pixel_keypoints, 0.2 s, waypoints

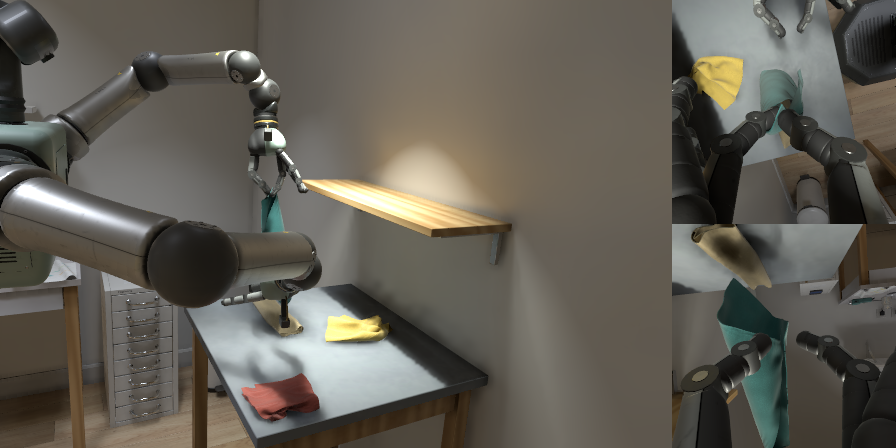R -153 148 1092, -38 27 89, -92 2 -40, 21, tips 0 -20 145, 23 101 131, 0 19 147, -23 102 129. L -163 -84 1163, 5 100 -3, -99 5 -10, 0, tips 0 3 143, 23 -78 145, 0 -7 149, -23 -87 141. Base. Camera 560, 7 -97 -22

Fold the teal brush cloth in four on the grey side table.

R445577522440588521421591518t500500500i500502498m500500500r500500500 L430374500t500479487i500500500m500542469r500498499 B500500500
